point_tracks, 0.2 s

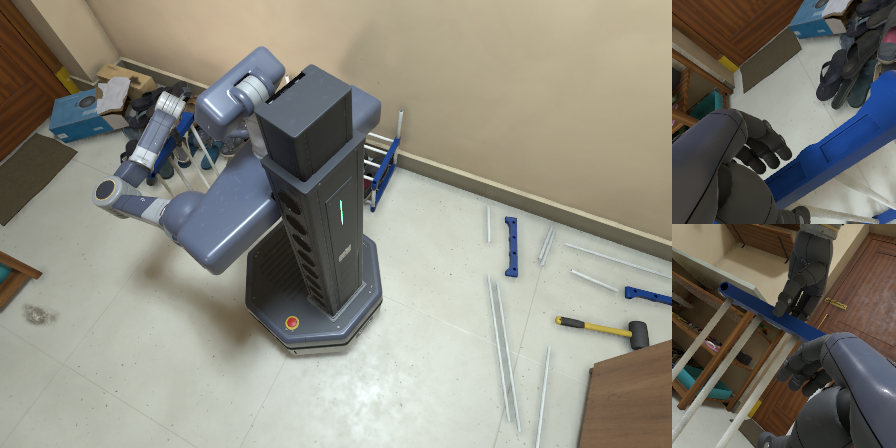R -435 -285 1450, -75 49 45, -61 -23 -76, 50, tips 15 14 124, 22 79 125, 4 79 125, -12 80 122, -27 82 109. L -565 -282 1341, 6 49 87, 93 30 -23, 46, tips 15 -16 124, 21 -77 125, 4 -77 125, -13 -78 122, -28 -80 109. Base. Camera 1586, -5 -48 -88
0: (238.2, 126.7, 1.397)
1: (225.3, 149.7, 1.476)
2: (209.6, 142.6, 1.424)
3: (0.015, 0.014, 0.124)
4: (0.022, 0.079, 0.125)
5: (0.004, 0.079, 0.125)
6: (-0.012, 0.080, 0.122)
7: (-0.027, 0.082, 0.109)
10: (154.1, 115.0, 1.237)
11: (178.1, 143.0, 1.333)
12: (162.2, 138.2, 1.349)
13: (0.015, -0.016, 0.124)
14: (0.021, -0.077, 0.125)
15: (0.004, -0.077, 0.125)
16: (-0.013, -0.078, 0.122)
17: (-0.028, -0.080, 0.109)
base: (0.000, 0.000, 0.000)

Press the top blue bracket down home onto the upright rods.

0: (238.2, 126.7, 1.397)
1: (225.3, 149.7, 1.476)
2: (209.7, 142.5, 1.424)
4: (0.021, 0.079, 0.125)
5: (0.004, 0.078, 0.125)
7: (-0.027, 0.081, 0.109)
10: (152.2, 112.0, 1.225)
11: (176.6, 140.5, 1.322)
12: (160.6, 135.7, 1.337)
